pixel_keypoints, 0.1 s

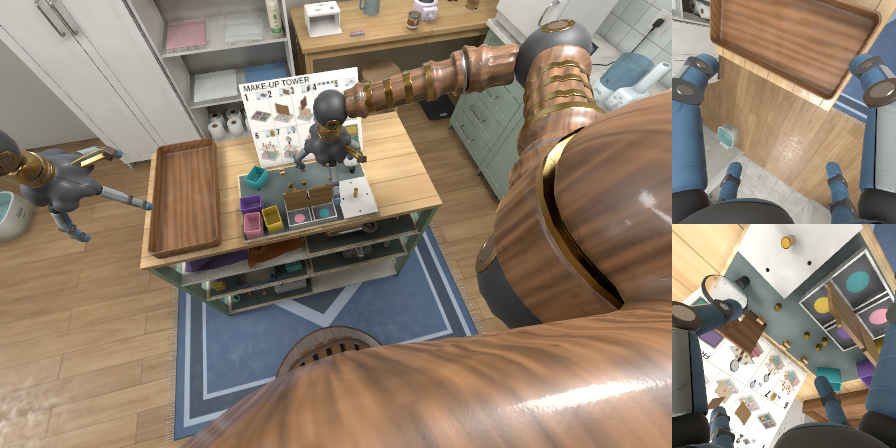R -31 -206 909, -7 19 98, -97 22 -11, 140, tips 0 -80 179, 146 0 157, 0 79 179, -144 0 160. L -585 -73 692, -19 13 97, 96 25 15, 195, tips 0 110 179, 110 0 179, 0 -110 179, -110 0 179. Camera 1728, -1 -48 -88

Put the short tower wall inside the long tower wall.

R498361529520383526472397525t500499500i501500500m500499500r498500498 L228435500
